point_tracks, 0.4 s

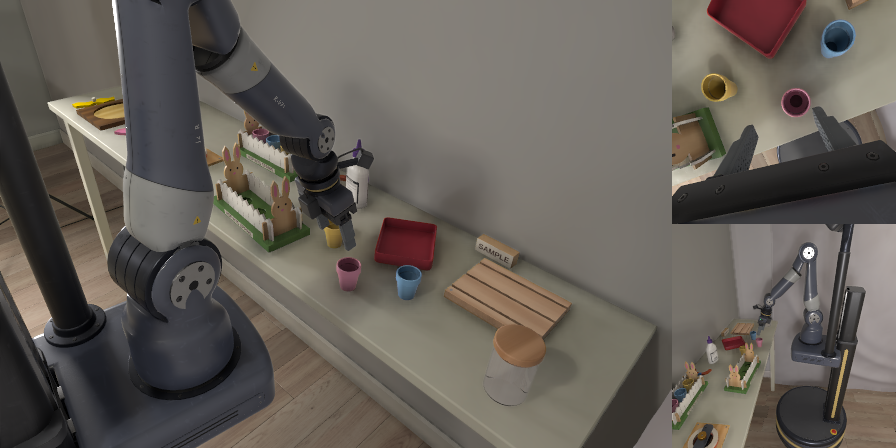R 0 15 917, 20 69 70, 61 47 -64, 70. Base. Camera 1501, 2 -83 -56
0: (321.1, 183.5, 0.833)
1: (320.8, 219.9, 0.946)
2: (350.3, 243.3, 0.888)
base: (0.000, 0.000, 0.000)

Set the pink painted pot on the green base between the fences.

0: (329.5, 205.9, 0.838)
1: (326.4, 240.0, 0.950)
2: (360.3, 261.3, 0.897)
